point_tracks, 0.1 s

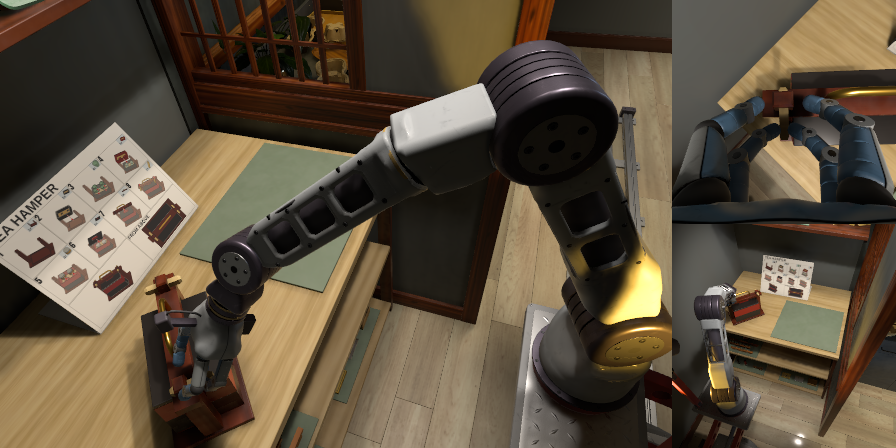R -224 237 711, -44 77 46, -38 -63 68, 42, tips 18 -29 147, 18 29 146, -18 12 147, -18 -12 147. Base. Camera 856, -10 -68 -72
0: (217.7, 323.0, 0.655)
1: (196.6, 390.9, 0.690)
2: (189.9, 357.3, 0.732)
3: (0.018, -0.029, 0.147)
4: (0.018, 0.029, 0.146)
5: (-0.018, 0.012, 0.147)
6: (-0.018, -0.012, 0.147)
base: (0.000, 0.000, 0.000)

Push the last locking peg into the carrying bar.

0: (207.5, 326.9, 0.653)
1: (186.7, 394.9, 0.687)
2: (180.5, 360.9, 0.729)
5: (-0.018, 0.003, 0.144)
6: (-0.018, -0.005, 0.144)
